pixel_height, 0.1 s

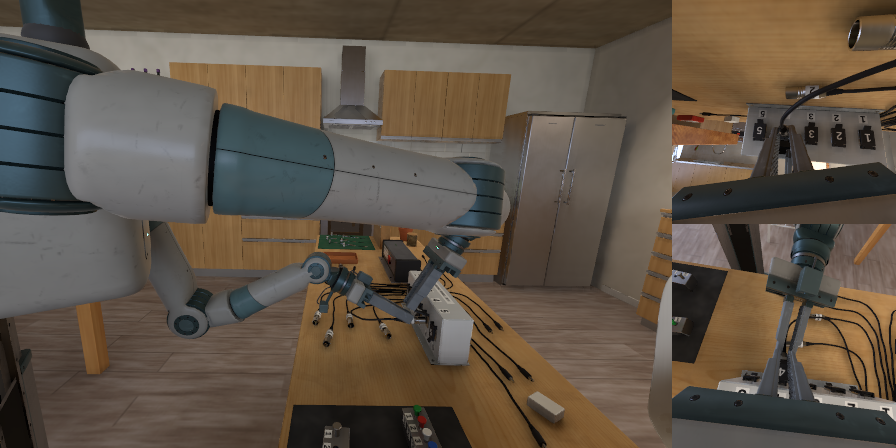R 199 345 696, -49 87 0, -2 0 100, 14. L 190 384 698, 89 45 -8, -2 20 98, 18. Base. Camera 453, 1 21 98, 100 -3 0

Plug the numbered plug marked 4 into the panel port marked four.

R410301109499500500496 L407315069500500500483 B500500500
